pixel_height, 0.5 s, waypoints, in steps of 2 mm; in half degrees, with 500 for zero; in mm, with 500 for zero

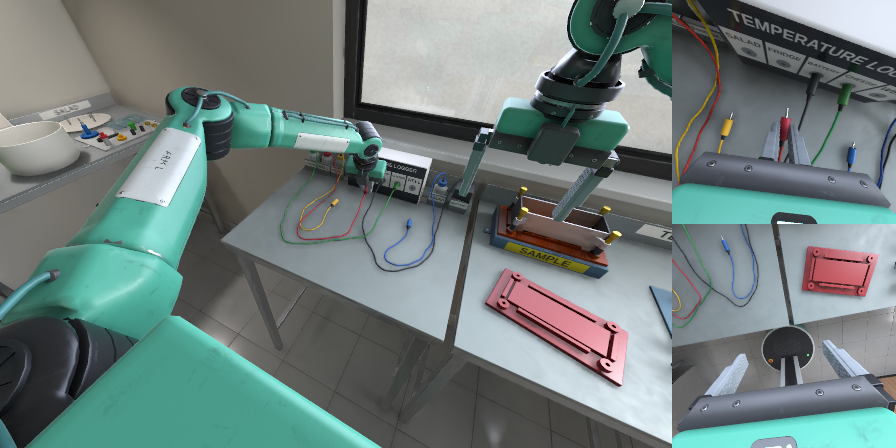R 246 222 288, 0 100 0, 89 0 -47, 110. L 99 488 684, 12 94 32, 94 -1 -34, 13. Camera 1429, 0 69 73, 100 0 0

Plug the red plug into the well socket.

R511197603500500500500 L400188478500512500487
